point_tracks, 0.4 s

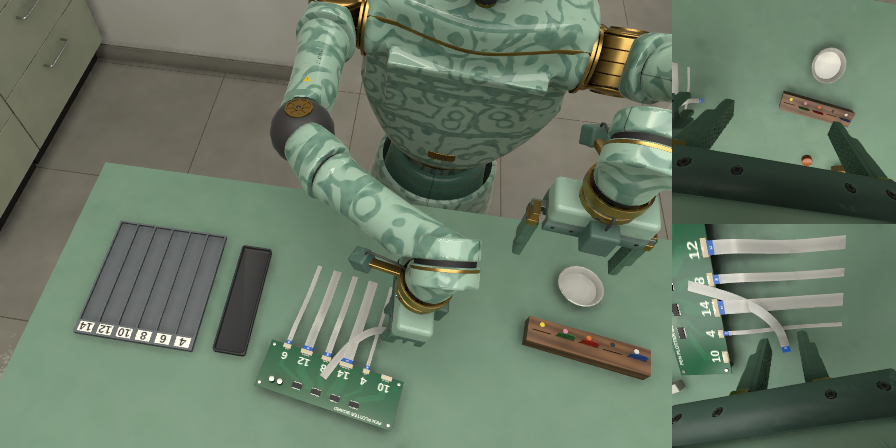R 80 144 789, -21 49 85, 15 -84 52, 31. L 294 38 689, -1 52 85, 97 21 -12, 110. Camera 784, 1 -52 -85
0: (417.9, 290.3, 0.687)
1: (388.3, 338.0, 0.776)
2: (391.8, 305.5, 0.802)
10: (607.4, 200.1, 0.586)
11: (618.5, 264.0, 0.681)
12: (514.4, 241.7, 0.696)

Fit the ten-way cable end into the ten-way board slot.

0: (418.0, 293.3, 0.692)
1: (389.6, 337.6, 0.783)
2: (392.1, 311.6, 0.805)
10: (607.2, 200.1, 0.586)
11: (618.4, 264.0, 0.681)
12: (514.3, 241.7, 0.696)
